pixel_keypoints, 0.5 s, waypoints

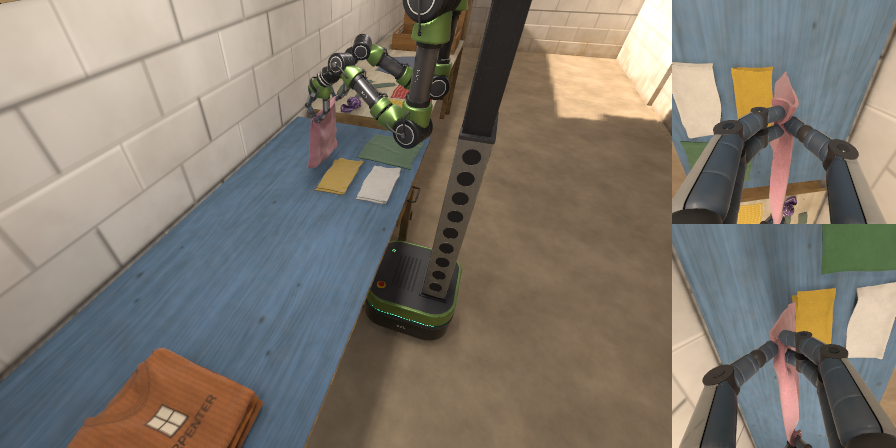R 6 -566 1511, -14 70 70, 92 36 -18, 0, tips 0 -14 145, 12 3 147, -12 2 147. L -77 -427 1357, -14 70 70, -92 -36 18, 0, tips 0 9 145, 12 -8 147, -12 -7 147. Base. Camera 1725, -2 -75 -67

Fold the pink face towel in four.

R505268499498308499502310499t500510496i500491496m500492496 L483295499478338499482340499t500491496i500509497m500508497 B452642501
